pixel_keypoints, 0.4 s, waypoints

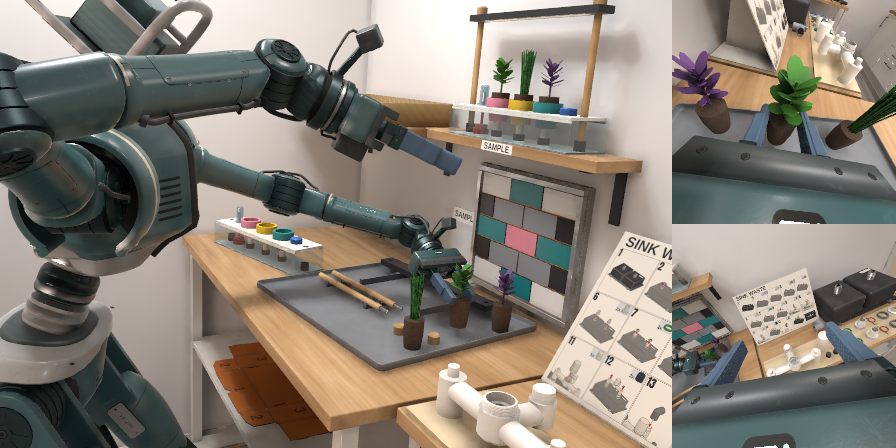R 114 -82 756, 88 40 25, 16 24 -96, 110. L 250 145 1278, 37 62 -69, -90 5 -43, 38. Base. Camera 517, 5 -97 -24

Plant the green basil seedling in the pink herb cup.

R507329500 L532497553562548570576543578 B500500500
